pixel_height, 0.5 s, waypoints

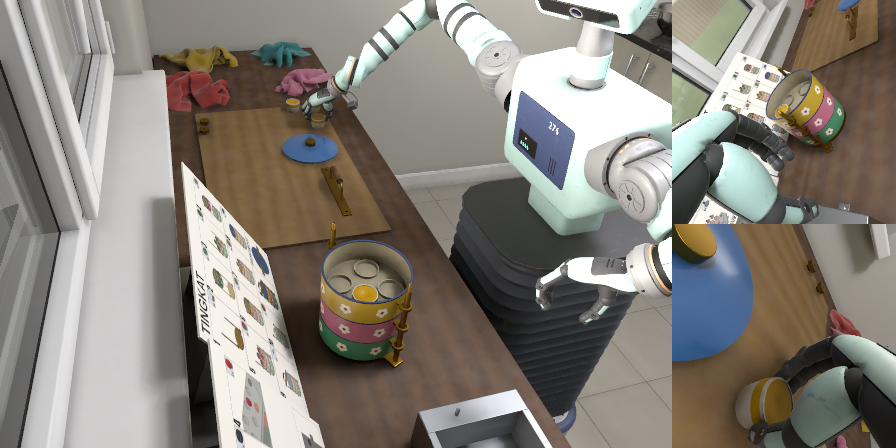R -14 749 1456, 0 94 34, -100 0 -1, 38, tips 13 13 104, 18 64 105, 3 64 105. L 346 522 491, -7 100 4, 86 8 -50, 38, tips 13 -14 104, 18 -65 105, 4 -65 105. Base. Camera 796, 3 62 78, 100 -5 0

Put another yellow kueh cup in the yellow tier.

R318099124499499500485t500510499i500492499m500495499 L567307275500500500501t500500500i500500500m500500500 B500500500
